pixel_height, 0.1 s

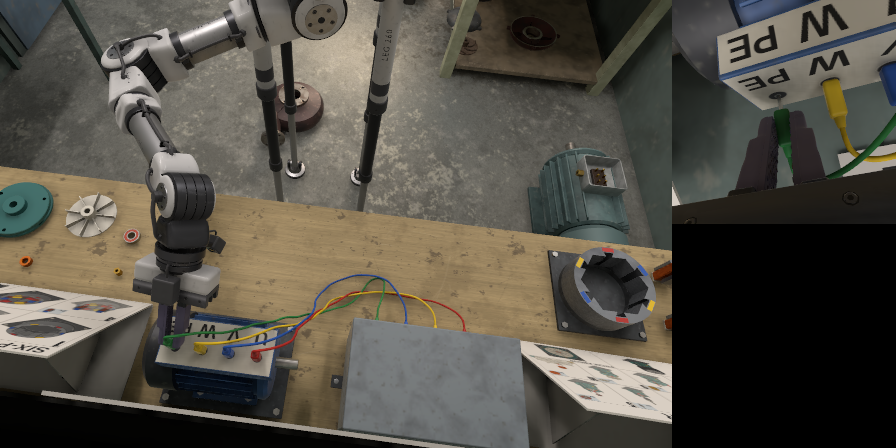R -224 652 139, -17 68 -72, 97 0 -22, 12. Camera 854, 4 89 46, 100 -4 0

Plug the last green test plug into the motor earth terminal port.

R171337195500500500488
